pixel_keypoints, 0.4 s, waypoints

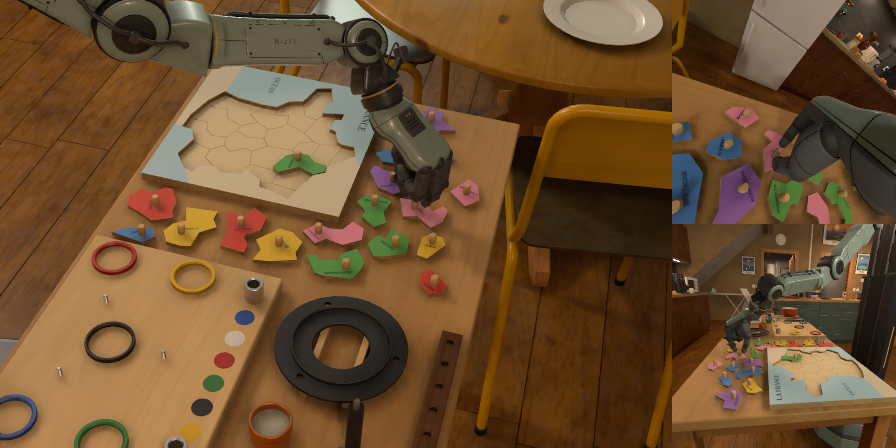R 129 -51 1489, -4 73 68, 75 48 -46, 8, tips 19 37 148, 21 76 150, 8 52 90, -14 48 80. Base. Camera 1019, 4 -73 -68

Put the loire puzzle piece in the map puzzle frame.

R586373507573456505584465507t500504500i500495500m500500500r500500500
